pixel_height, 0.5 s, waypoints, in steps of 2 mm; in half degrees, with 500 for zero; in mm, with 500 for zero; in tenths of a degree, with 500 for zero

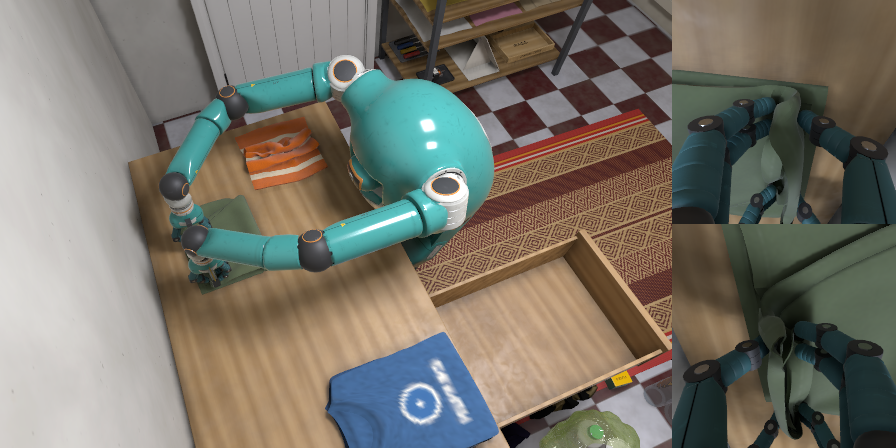R -437 1260 693, -2 99 -10, 90 6 43, 18, tips 0 -18 144, 12 18 146, -12 17 146. L -373 1264 576, -8 100 5, -90 -5 -44, 20, tips 0 21 145, 12 -16 146, -12 -16 146. Base. Camera 2103, -2 86 50, 100 2 0

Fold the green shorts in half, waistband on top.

R194239422495500511539t500480502i500519500m500519501 L211275421495500510537t500517501i500480501m500479500 B500500500
